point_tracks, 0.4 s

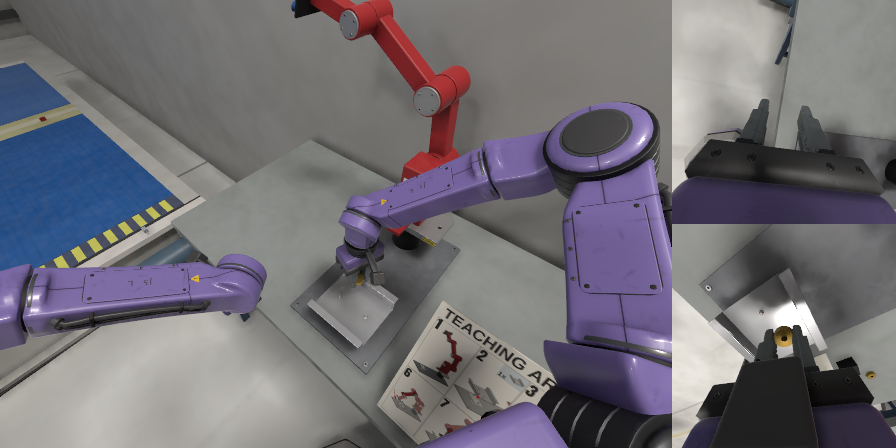R 52 129 709, 1 67 74, 88 -36 32, 25. L -212 146 652, -28 26 92, 65 -66 38, 42. Base. Head -18 48. Camera 747, 0 -67 -74
0: (359.7, 246.1, 0.620)
1: (348.7, 280.7, 0.702)
2: (364.9, 272.9, 0.716)
10: (237.3, 286.3, 0.541)
11: (249.3, 279.3, 0.663)
12: (227.4, 300.1, 0.640)
base: (0.000, 0.000, 0.000)
head: (-0.315, 0.837)

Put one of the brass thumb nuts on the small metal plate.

0: (340.2, 253.0, 0.628)
1: (336.1, 284.9, 0.712)
2: (342.6, 280.3, 0.721)
10: (237.5, 286.3, 0.541)
11: (249.4, 279.3, 0.663)
12: (227.6, 300.1, 0.640)
head: (-0.312, 0.837)
